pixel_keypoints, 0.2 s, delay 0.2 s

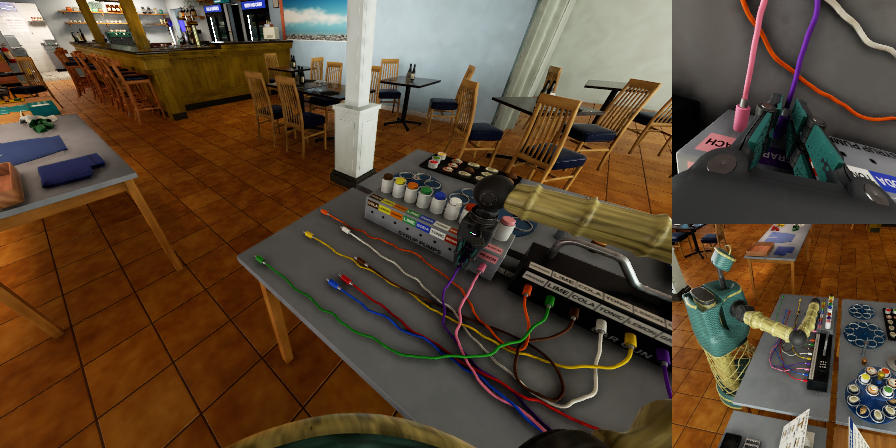R 385 107 738, 0 79 61, -74 -41 53, 16. Base. Camera 1425, 0 -78 -62

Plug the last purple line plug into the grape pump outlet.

R640502510630551516624546504 B500500500
